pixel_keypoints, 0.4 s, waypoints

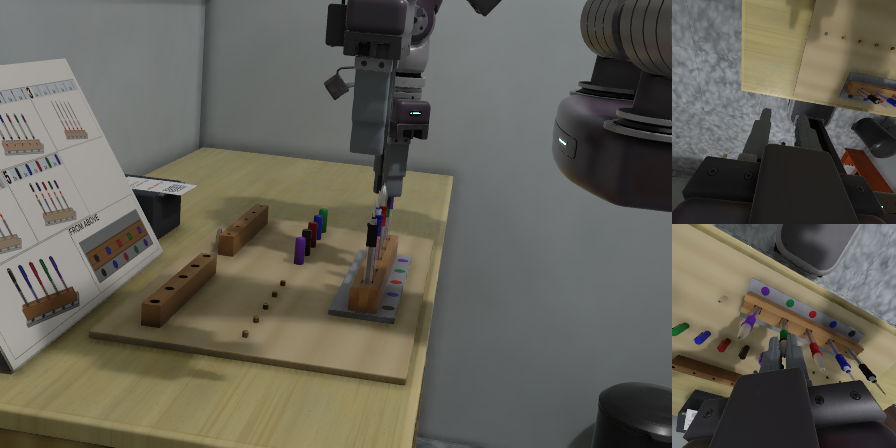R 71 -52 1147, -9 96 25, 45 26 -85, 10. L 31 -79 760, -8 96 25, 17 -24 96, 34. Base. Camera 369, 9 -96 -25

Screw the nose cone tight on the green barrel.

R560312501540439501561447499 L546166500537363500529375500 B501499501
